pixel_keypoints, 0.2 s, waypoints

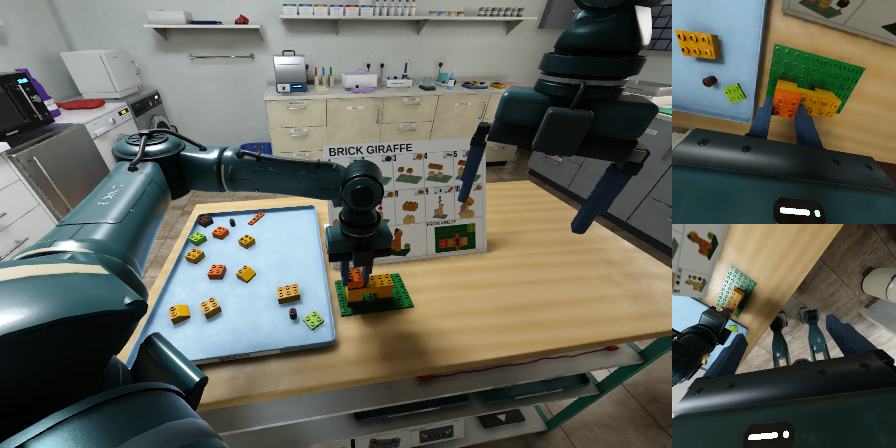R 218 -23 312, 0 81 59, 84 32 -43, 110. L 38 107 521, -1 80 61, 99 -9 13, 30. Base. Camera 482, 0 -81 -59

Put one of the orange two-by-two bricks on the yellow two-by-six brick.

R733307504624449502748496503 L522507496523576493513578500 B500500500
